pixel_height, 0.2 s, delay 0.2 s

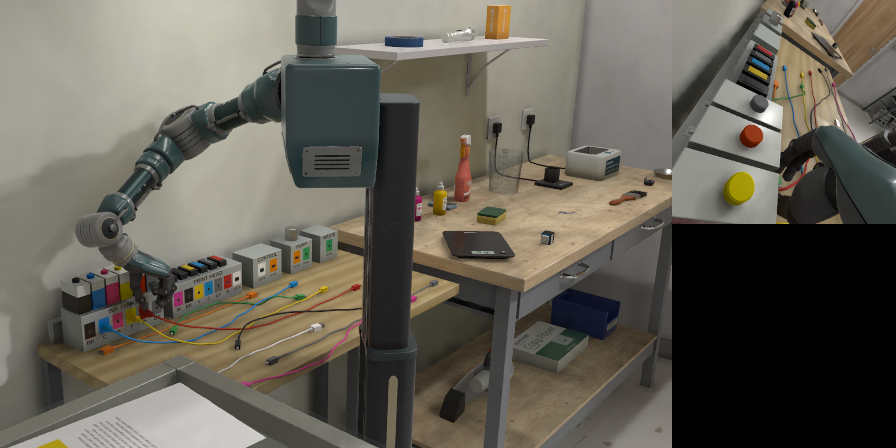R -389 671 1598, 1 100 5, 83 -4 55, 19, tips 15 30 124, 24 63 125, 6 63 125, -10 41 65, -21 39 59. Base. Camera 746, 1 29 96, 100 -2 0

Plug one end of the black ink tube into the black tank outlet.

R157272150500500500499t500500500i500500500m500500500r500499501l500500499 B500500500
